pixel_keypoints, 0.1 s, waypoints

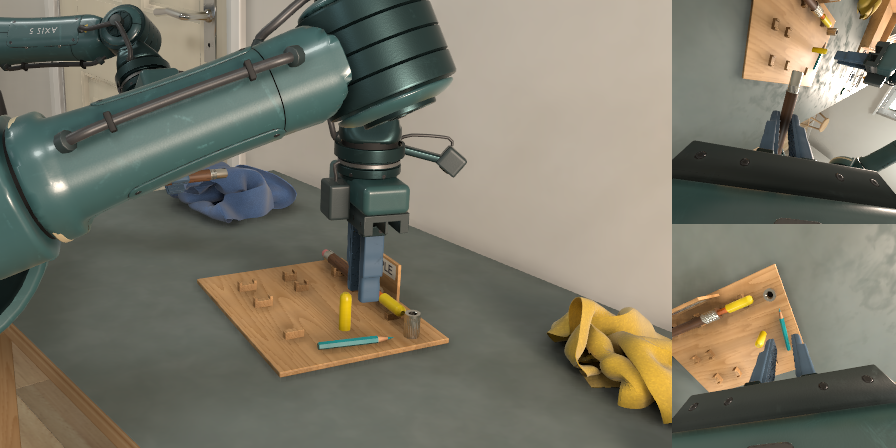R 28 62 951, -3 95 32, 32 31 -90, 22. L -189 -53 1082, 33 88 -34, 38 -45 -81, 13. Base. Camera 1226, 3 -94 -33

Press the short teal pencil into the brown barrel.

R528438502516592502529615502 L314306500343426504339438495 B501500500
